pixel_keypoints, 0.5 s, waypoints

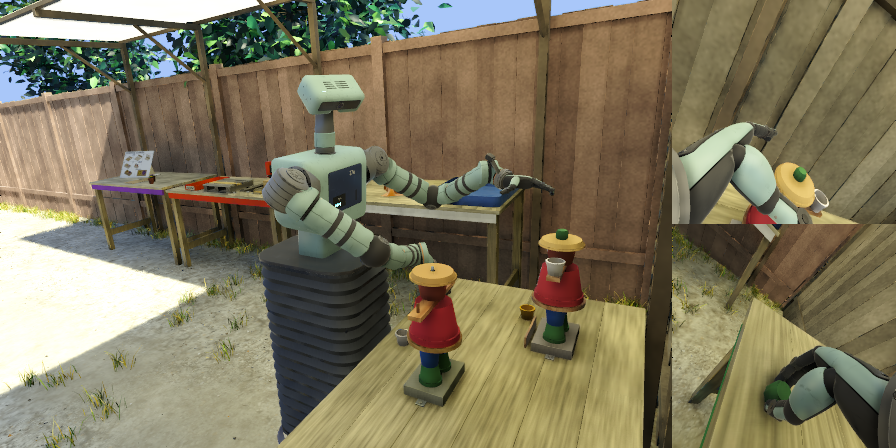R 374 250 1574, 9 96 28, 90 -19 39, 21, tips 13 22 104, 18 56 105, 4 57 105. L 557 -91 1278, -22 53 -82, -96 1 26, 81, tips 13 28 93, 18 -106 96, 3 -106 94. Base. Camera 728, -8 -96 -28

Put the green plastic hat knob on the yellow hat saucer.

R602540488600589490606585487t502520493i499485495m500491497 L684425500t500500500i500498497m500500500 B500500500
